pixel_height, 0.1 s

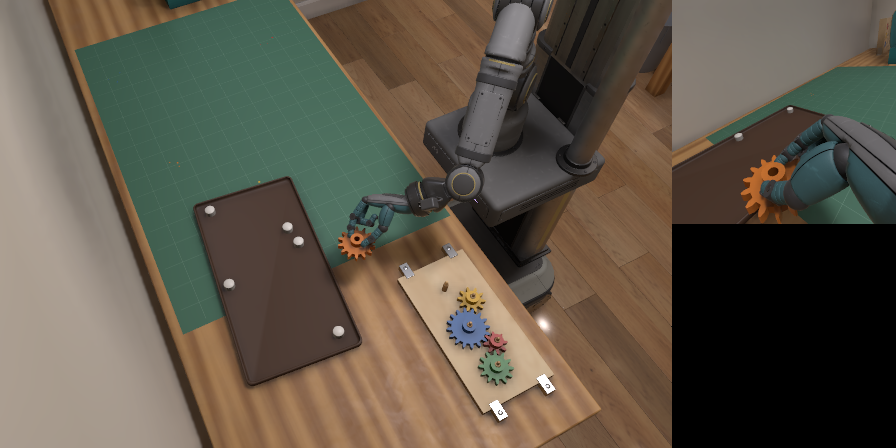R 32 903 575, -54 58 -61, -75 0 66, 10, tips 13 23 104, 13 54 105, 6 37 53. Base. Camera 1010, -1 83 56, 100 1 0

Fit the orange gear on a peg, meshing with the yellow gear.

R396247107500492499490t501512497i501489497m500500500 B500500500
